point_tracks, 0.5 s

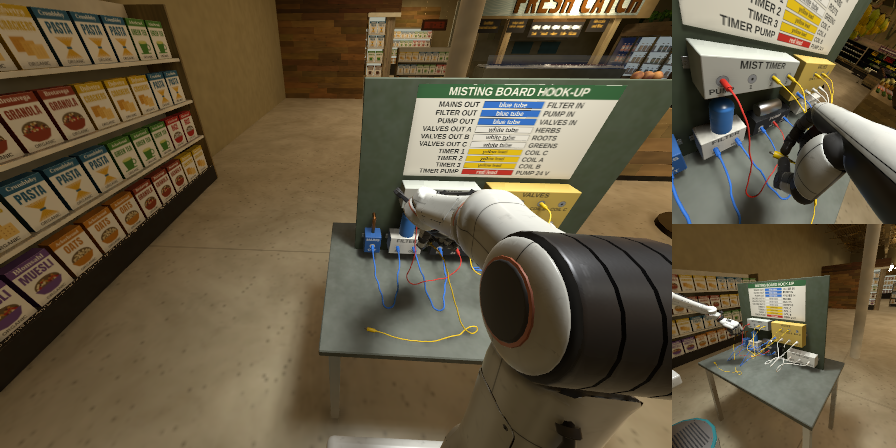R 313 68 824, -4 63 78, 90 -31 30, 0, tips 23 53 155, 26 78 158, 9 64 89, -15 61 79, -31 60 72. Base. Camera 1584, 0 -81 -59
0: (441.3, 220.5, 0.730)
1: (425.6, 244.2, 0.821)
2: (430.2, 242.2, 0.827)
3: (0.023, 0.053, 0.155)
4: (0.026, 0.078, 0.158)
5: (0.009, 0.064, 0.089)
6: (-0.015, 0.061, 0.079)
7: (-0.031, 0.060, 0.072)
base: (0.000, 0.000, 0.000)

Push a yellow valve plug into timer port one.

0: (446.6, 191.6, 0.772)
1: (431.8, 214.4, 0.871)
2: (437.5, 214.4, 0.871)
3: (0.028, 0.077, 0.142)
4: (0.032, 0.055, 0.143)
6: (-0.014, 0.061, 0.079)
